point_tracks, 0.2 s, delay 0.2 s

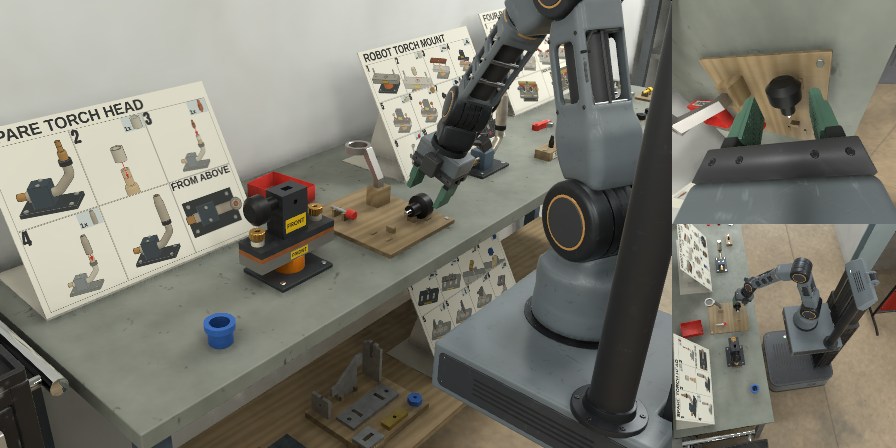R 179 -66 1349, -27 72 64, 68 61 -40, 57. Base. Camera 616, 1 -89 -45
0: (451.4, 139.0, 1.272)
1: (413.5, 177.0, 1.364)
2: (442.9, 200.8, 1.333)
base: (0.000, 0.000, 0.000)

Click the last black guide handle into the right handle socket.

0: (443.9, 154.4, 1.294)
1: (407.1, 190.6, 1.386)
2: (435.9, 214.4, 1.355)
